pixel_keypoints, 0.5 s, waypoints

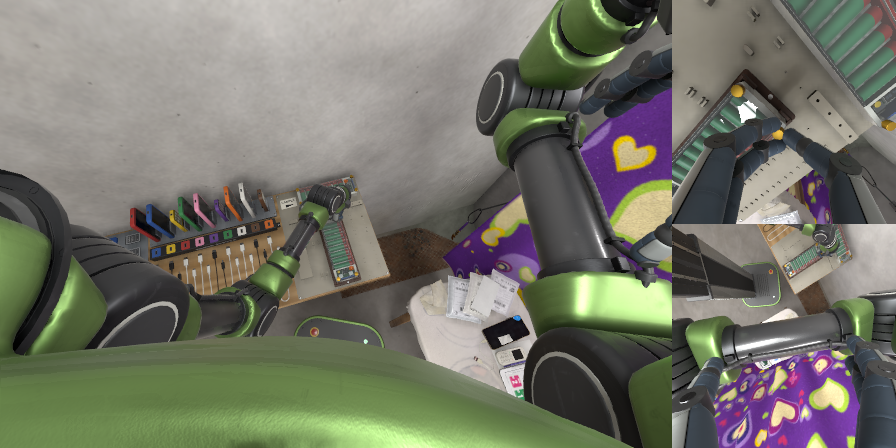R 244 -49 232, 0 41 91, 17 -90 40, 126, tips 0 -75 146, 12 74 147, -12 74 147. L 11 -36 1000, 2 39 92, 56 -77 31, 0, tips 0 7 144, 12 -12 147, -12 -4 145. Base. Head 10 66. Camera 1814, 0 -41 -91

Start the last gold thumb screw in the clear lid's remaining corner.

R928166501816533500771316501 L502462510505481511500490507t500495498i500506498m500502500 B500500500 E500500
